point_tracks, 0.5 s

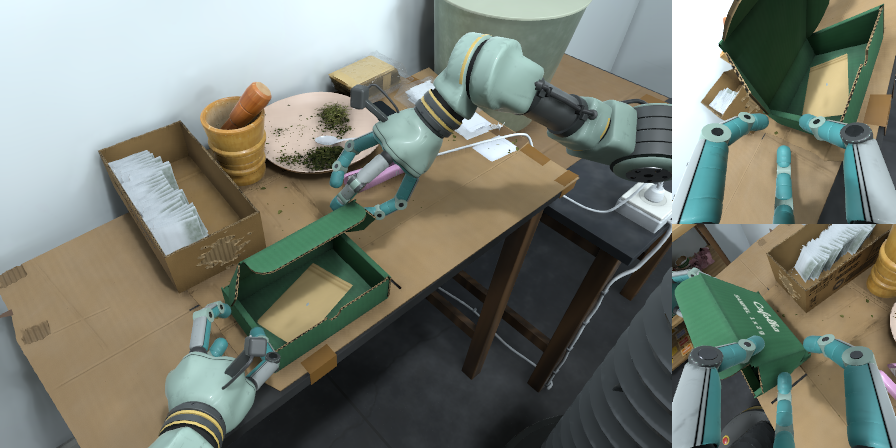R 17 -36 700, -67 62 41, 36 -22 91, 51, tips 0 -34 146, 29 17 146, -29 17 146. L -130 137 638, 5 -40 91, 99 16 2, 41, tips 0 28 146, 25 -14 147, -25 -15 146. Base. Camera 619, -2 -69 -72
0: (411.3, 137.2, 0.650)
1: (338.5, 201.5, 0.668)
2: (355.8, 192.5, 0.732)
3: (0.000, -0.034, 0.146)
4: (0.029, 0.017, 0.146)
5: (-0.029, 0.017, 0.146)
10: (204.7, 400.8, 0.529)
11: (256.1, 335.7, 0.639)
12: (207.8, 327.9, 0.638)
13: (0.000, 0.028, 0.146)
14: (0.025, -0.014, 0.147)
15: (-0.025, -0.015, 0.146)
base: (0.000, 0.000, 0.000)

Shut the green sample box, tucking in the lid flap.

0: (417.6, 147.0, 0.648)
1: (344.2, 211.2, 0.665)
2: (361.6, 201.7, 0.730)
3: (0.000, -0.034, 0.147)
5: (-0.030, 0.016, 0.147)
10: (210.5, 403.1, 0.538)
11: (263.9, 341.4, 0.649)
12: (209.4, 331.9, 0.648)
13: (0.000, 0.042, 0.149)
14: (0.025, -0.015, 0.147)
15: (-0.025, -0.015, 0.147)
